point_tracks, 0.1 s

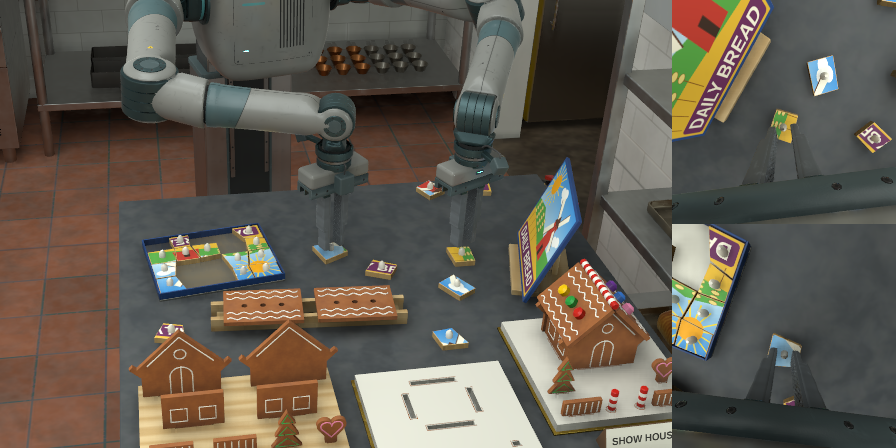R -9 31 1899, -3 85 52, 82 -28 51, 22. L 242 25 1890, -3 85 52, -82 28 -50, 22. Base. Camera 1048, 3 -85 -52
0: (332.1, 184.3, 1.837)
1: (321.1, 242.3, 1.888)
2: (339.2, 235.9, 1.910)
10: (468.1, 180.8, 1.828)
11: (453.6, 239.1, 1.880)
12: (470.2, 232.8, 1.901)
base: (0.000, 0.000, 0.000)

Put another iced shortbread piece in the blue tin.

0: (331.7, 187.1, 1.840)
1: (323.5, 244.0, 1.895)
2: (336.1, 239.6, 1.910)
10: (468.2, 180.8, 1.828)
11: (453.7, 239.0, 1.880)
12: (470.3, 232.7, 1.901)
